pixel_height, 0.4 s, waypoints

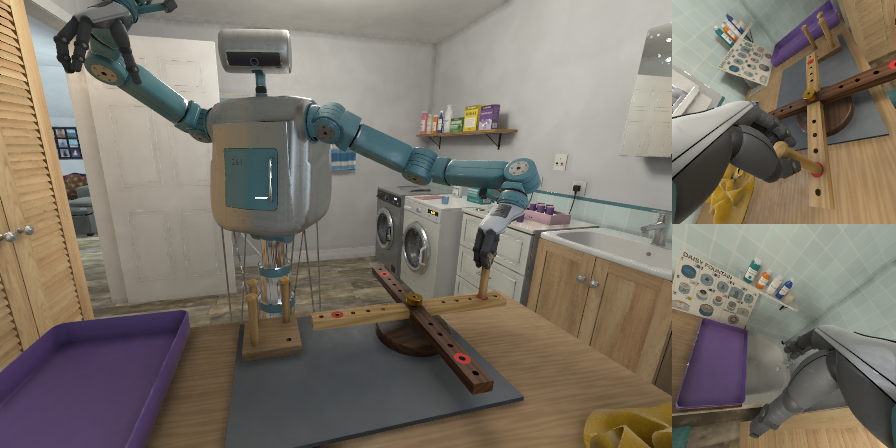R -449 -139 643, 0 100 0, -35 0 -94, 96, tips 15 -12 123, 21 106 124, 4 106 125. L 355 259 658, -3 100 -2, 73 3 68, 17, tips 15 -30 125, 25 -63 126, 6 -63 125. Base. Camera 431, 0 25 97, 100 0 0

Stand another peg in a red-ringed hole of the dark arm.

R107071570 L485243213500501500515t500507500i499492499m500492500 B500500500
